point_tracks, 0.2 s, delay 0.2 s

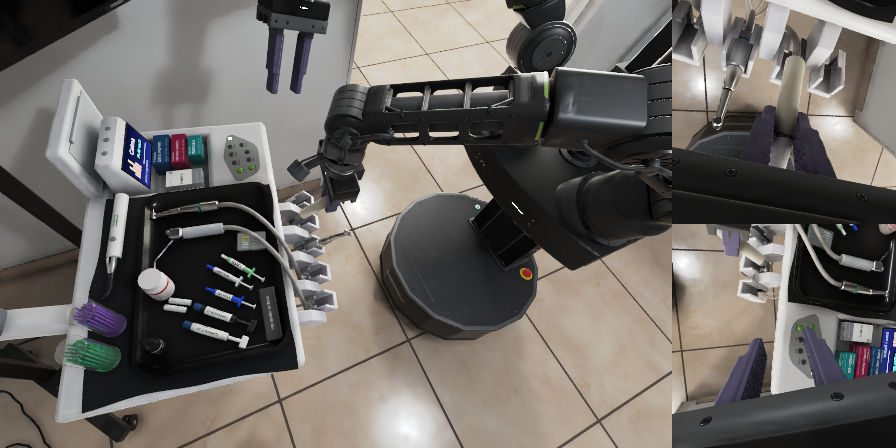R -96 -258 604, -23 76 61, -76 25 -60, 40. L -14 -49 686, -14 37 92, -25 -91 33, 20. Camera 1364, 10 -48 -87
0: (293.6, 9.9, 0.531)
1: (296.9, 84.6, 0.622)
2: (269.3, 84.3, 0.586)
10: (336.7, 170.1, 0.576)
11: (326.2, 191.6, 0.693)
12: (330.8, 208.4, 0.679)

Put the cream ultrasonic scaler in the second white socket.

0: (293.6, 9.8, 0.531)
1: (296.9, 84.5, 0.622)
2: (269.3, 84.2, 0.587)
10: (335.2, 184.5, 0.525)
11: (327.1, 207.9, 0.640)
12: (330.6, 220.5, 0.631)
